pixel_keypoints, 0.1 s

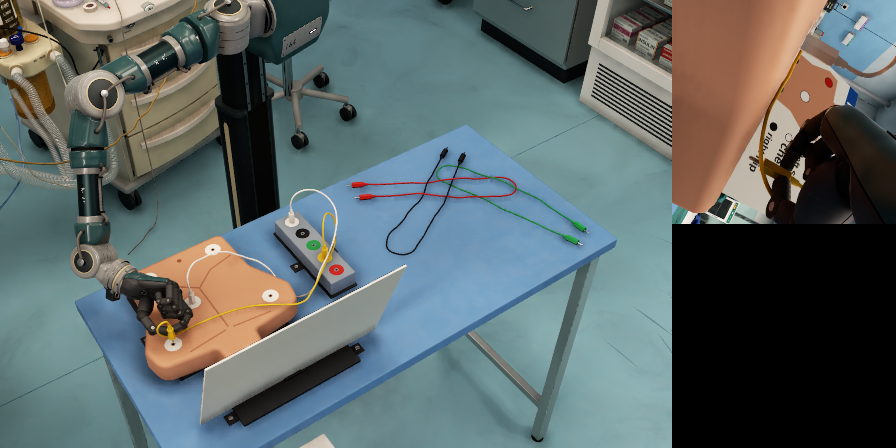R -312 208 1575, 35 79 -50, 93 -24 27, 0, tips 18 36 107, 19 57 108, 7 45 62, -10 43 56, -22 42 51. Base. Camera 1340, -1 -72 -69

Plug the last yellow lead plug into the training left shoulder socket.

R321586502333664502340661501t503523484i505478483m500500499r500500499l500500500 B500500500
